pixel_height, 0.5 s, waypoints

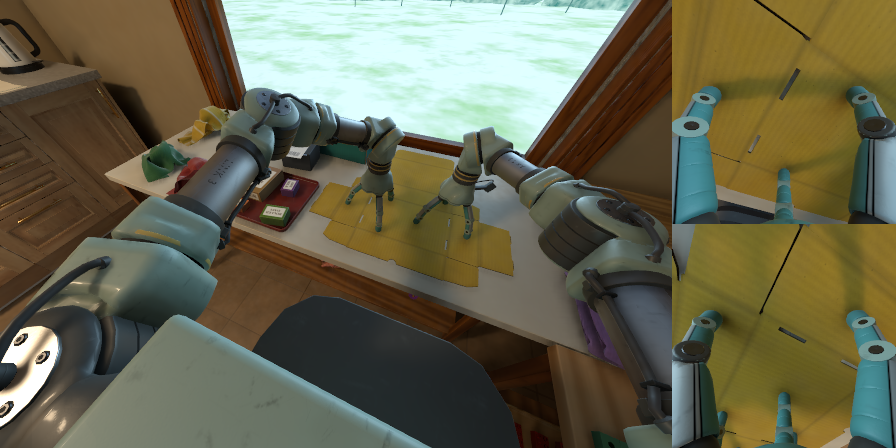R 327 506 466, 0 100 0, -41 0 -91, 142, tips 0 -82 147, 72 41 146, -71 42 146. L 116 506 509, 0 100 0, 81 0 59, 142, tips 0 82 147, 72 -42 146, -71 -41 146. Base. Head 23 49. Camera 521, 0 75 66, 100 0 0

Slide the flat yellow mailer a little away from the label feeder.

R445226006500500500500t500500500i499499500m500499500 L373215007500500500500i499501500m500500500 B500500500 E500500
